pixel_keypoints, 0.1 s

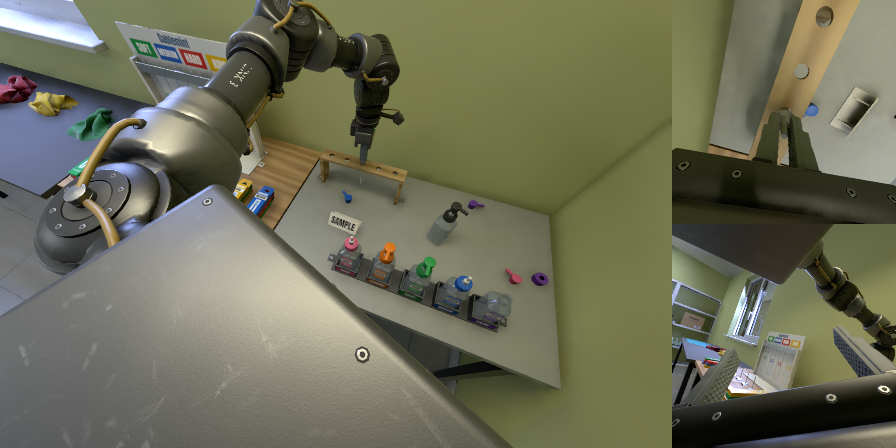R -55 144 438, -53 -85 -4, 83 -51 -23, 110. L 88 -218 805, 0 56 83, -25 80 -54, 12. Base. Head 43 56. Camera 707, 0 -55 -83

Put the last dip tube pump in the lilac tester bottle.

R504708499 L533314420528376433529368427 B500500500 E500500
